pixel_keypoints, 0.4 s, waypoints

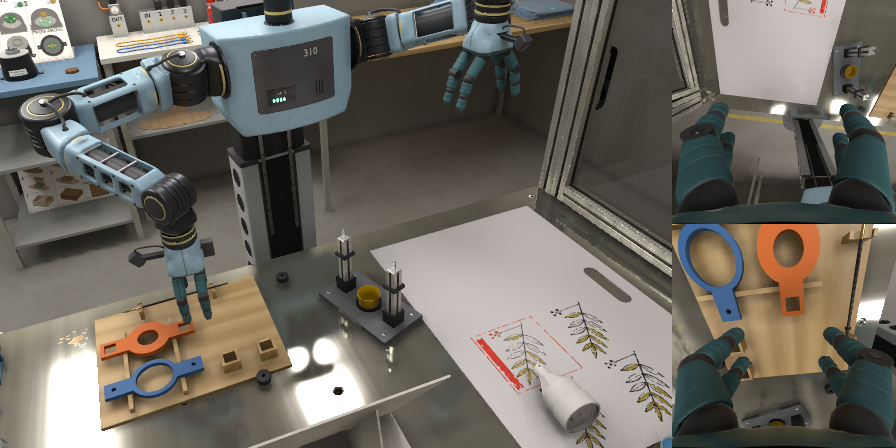R -266 138 1020, 4 82 58, -28 -54 79, 82, tips 19 -49 131, 19 49 131, -19 49 131, -19 -49 131. L 274 -246 1013, 4 82 57, -87 31 -38, 112, tips 19 66 131, 19 -66 131, -19 -66 131, -19 66 131. Base. Camera 794, -4 -82 -57

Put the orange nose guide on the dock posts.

R290573509309673507303618508t500500500i500500500m500500500r500500500 L652206500616315500670293500 B500500500
